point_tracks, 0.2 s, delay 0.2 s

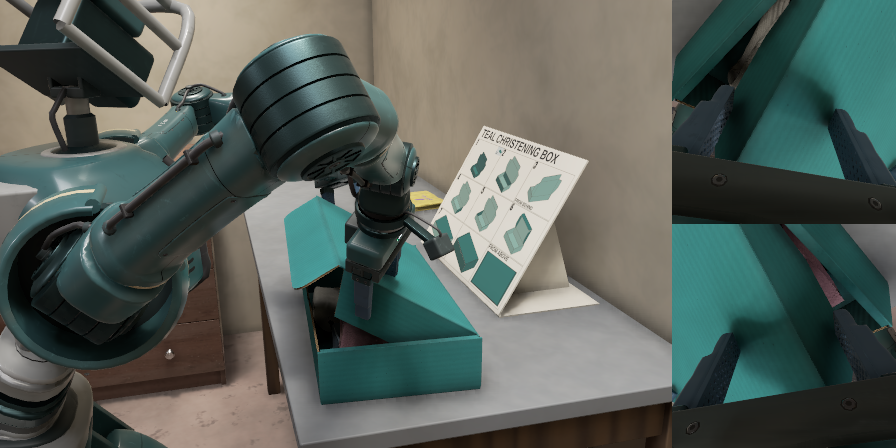R 57 87 891, -1 74 67, -46 59 -66, 78. L 20 -5 1198, 10 99 -14, 64 -17 -75, 79. Base. Camera 497, -4 -96 -29
0: (381.3, 221.8, 0.810)
1: (390.9, 264.1, 0.923)
2: (360.7, 311.4, 0.858)
10: (339.4, 157.1, 1.214)
11: (363.9, 215.6, 1.160)
12: (329.1, 225.0, 1.235)
base: (0.000, 0.000, 0.000)

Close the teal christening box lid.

0: (381.7, 209.0, 0.797)
1: (394.6, 252.1, 0.913)
2: (358.6, 304.2, 0.840)
10: (339.8, 157.3, 1.214)
11: (364.3, 215.9, 1.161)
12: (329.5, 225.2, 1.234)
